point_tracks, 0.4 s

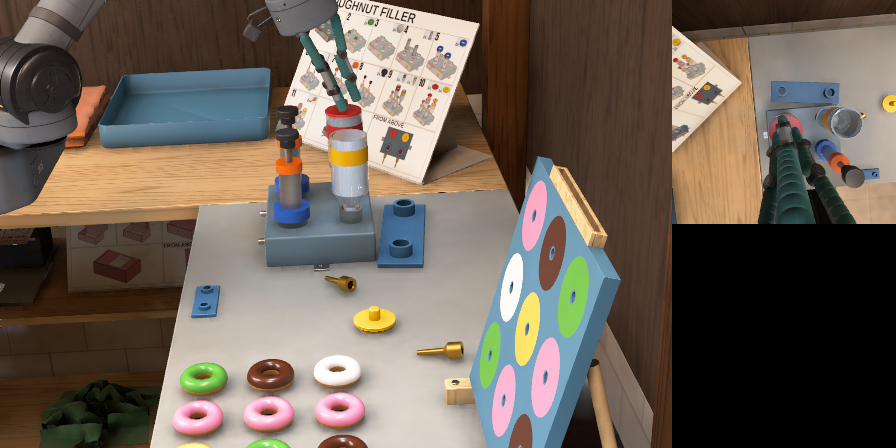R 14 -201 1791, 39 81 43, 60 13 -79, 18. Camera 764, -4 -91 -41
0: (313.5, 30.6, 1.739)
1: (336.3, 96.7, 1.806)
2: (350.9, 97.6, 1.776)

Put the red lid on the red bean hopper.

0: (313.5, 30.8, 1.740)
1: (334.3, 96.7, 1.811)
2: (353.1, 97.9, 1.772)
